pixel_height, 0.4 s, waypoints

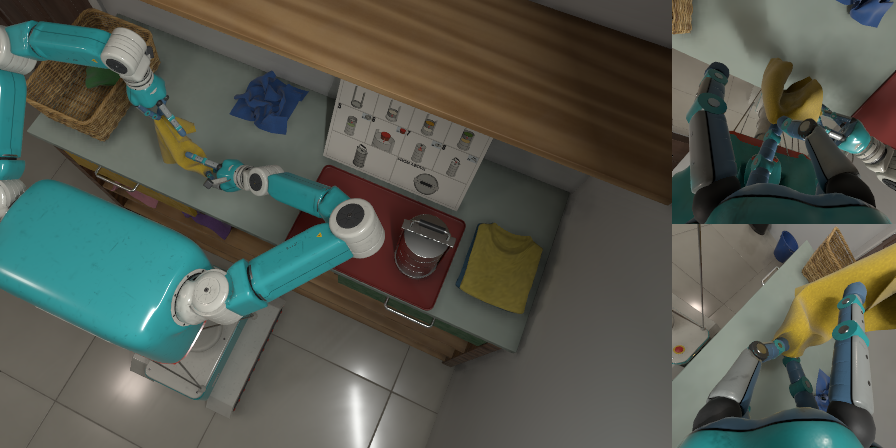R -332 1179 573, -78 53 35, 40 -1 92, 0, tips 0 -2 123, 80 0 121, 0 4 127, -76 0 122. L -421 1021 656, -1 100 0, 69 0 72, 0, tips 0 -1 122, 75 0 122, 0 -9 128, -83 0 119. Base. Camera 1330, 0 94 34, 100 0 0

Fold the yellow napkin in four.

R213169175494501489501t500528477i505500497m500454459r500500500 L154111296t500476478i500500500m500547458r498500498 B500500500
